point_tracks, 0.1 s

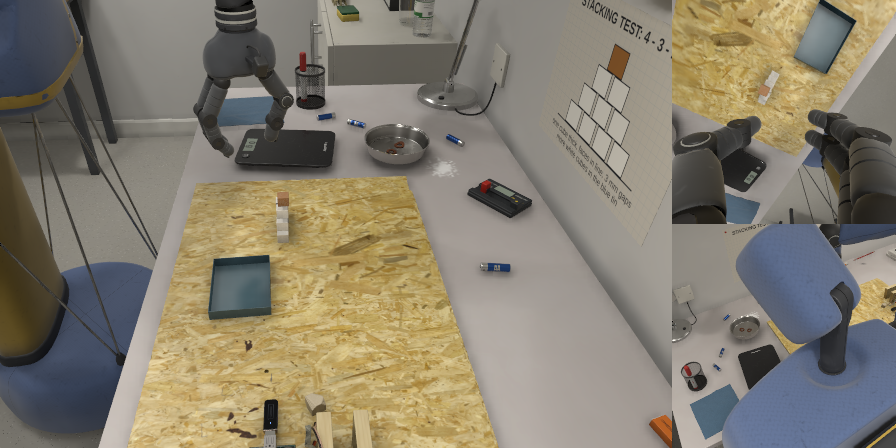R -148 -147 885, -1 80 60, -88 28 -39, 60, tips 0 -42 176, 15 41 178, -15 40 178. Base. Camera 613, 0 -80 -60
0: (239.7, 64.0, 0.814)
1: (268.7, 129.7, 0.900)
2: (223.5, 139.7, 0.869)
3: (0.000, -0.042, 0.176)
4: (0.015, 0.041, 0.178)
5: (-0.015, 0.040, 0.178)
base: (0.000, 0.000, 0.000)

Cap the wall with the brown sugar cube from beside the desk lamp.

done
